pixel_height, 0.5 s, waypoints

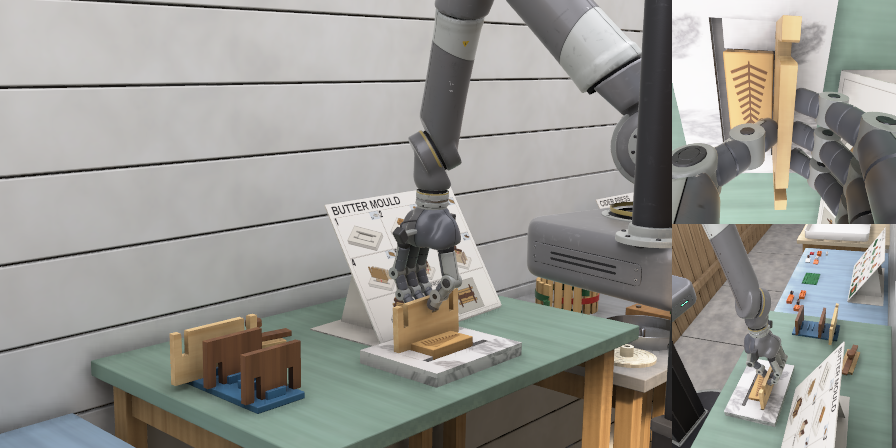R 170 422 1626, -2 100 8, -70 -7 71, 6, tips 0 -15 175, 30 13 178, 0 14 178, -30 14 178. Base. Camera 533, 0 17 99, 100 0 0

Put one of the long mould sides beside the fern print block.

R429299106497501503494t500528485i500484493m500484493r500484493 B500500500
